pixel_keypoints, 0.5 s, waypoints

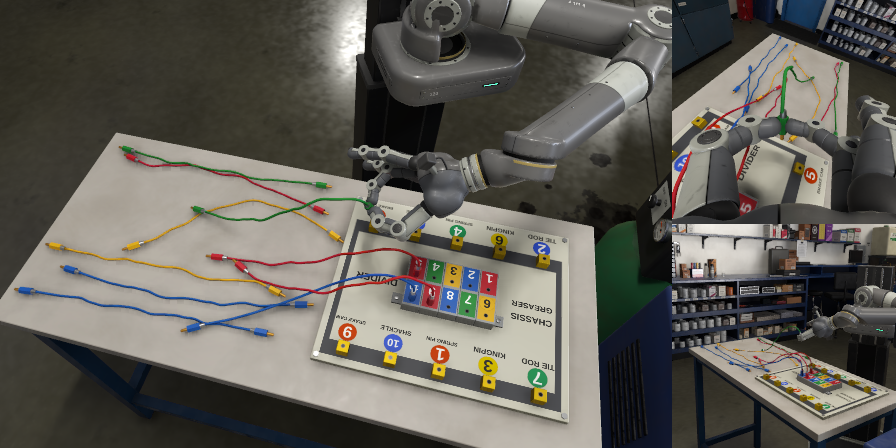R 61 -31 904, -88 28 38, -9 -89 44, 4, tips 0 -16 158, 30 101 174, 0 12 160, -30 106 170. Base. Camera 919, 0 -56 -83

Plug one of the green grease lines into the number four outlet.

R661500501592528480591513477t500516491i500496502m500475483r500490505 B500500500
